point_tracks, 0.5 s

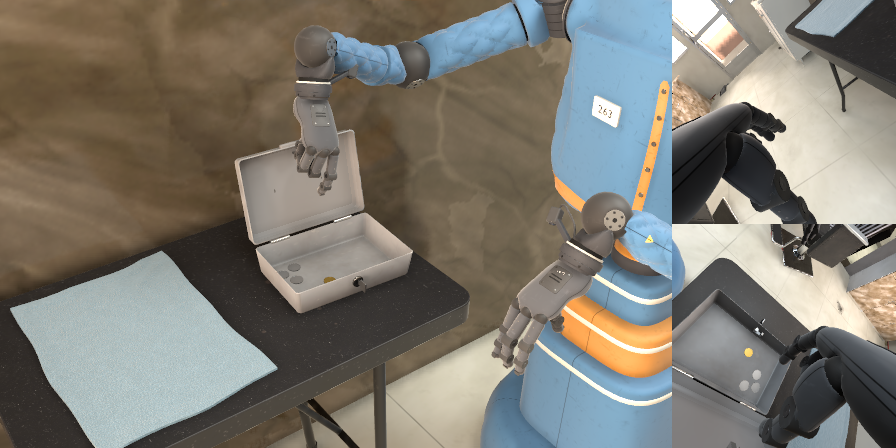R -49 -96 1438, -34 67 66, 36 74 -57, 48, tips 16 3 123, 28 91 124, 6 43 75, -13 40 66. L 300 178 1225, 1 84 54, 82 -31 47, 96, tips 17 13 122, 29 -106 123, 6 -107 125, -18 -107 121. Camera 895, -1 -84 -54
0: (330.2, 119.4, 1.359)
1: (301.7, 156.8, 1.457)
2: (314.5, 183.1, 1.418)
3: (0.016, 0.003, 0.123)
4: (0.028, 0.091, 0.124)
5: (0.006, 0.043, 0.075)
6: (-0.013, 0.040, 0.066)
10: (540.2, 275.5, 1.161)
11: (556.5, 324.6, 1.252)
12: (503.1, 353.4, 1.197)
13: (0.017, 0.013, 0.122)
14: (0.029, -0.106, 0.123)
15: (0.006, -0.107, 0.125)
16: (-0.018, -0.107, 0.121)

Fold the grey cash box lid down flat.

0: (330.8, 108.9, 1.359)
1: (296.3, 145.7, 1.453)
2: (315.2, 173.8, 1.418)
3: (0.016, -0.001, 0.124)
4: (0.027, 0.093, 0.125)
10: (540.4, 275.4, 1.161)
11: (556.6, 324.6, 1.252)
12: (503.2, 353.4, 1.197)
